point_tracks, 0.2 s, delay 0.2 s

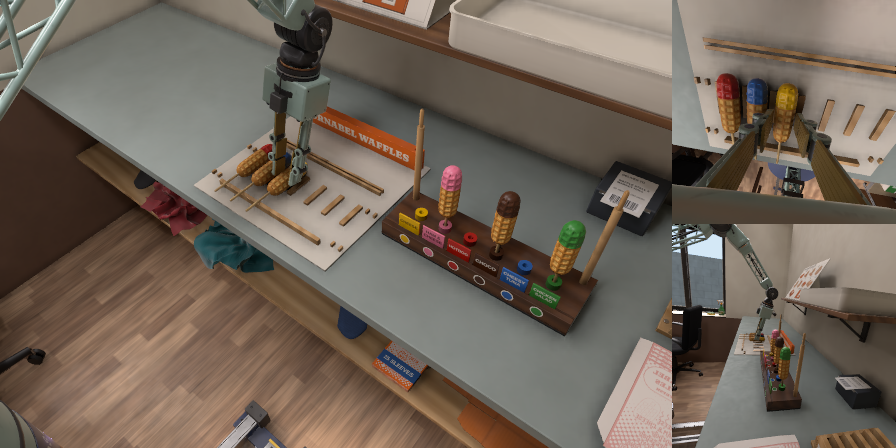R -115 -128 1198, -15 76 63, 76 50 -42, 41. Camera 1622, -7 -67 -74
0: (291.2, 123.1, 1.123)
1: (276.8, 162.5, 1.211)
2: (295.6, 174.4, 1.186)

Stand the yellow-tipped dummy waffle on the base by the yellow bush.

0: (291.1, 125.4, 1.128)
1: (276.9, 164.4, 1.216)
2: (295.6, 176.3, 1.191)
